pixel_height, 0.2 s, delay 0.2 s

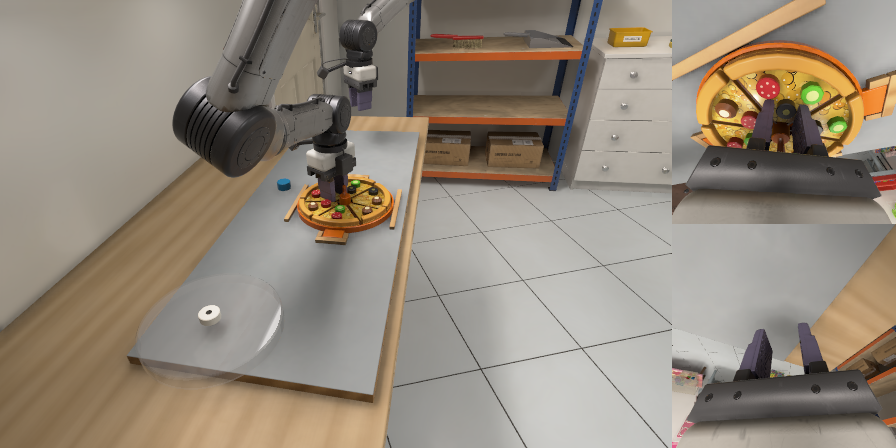R 45 368 1174, 0 100 0, -41 0 91, 35. L -33 449 826, 0 100 0, 71 0 71, 26. Base. Camera 495, -3 54 84, 100 6 0

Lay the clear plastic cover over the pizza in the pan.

R360102126 L331183064500499500518 B500500500
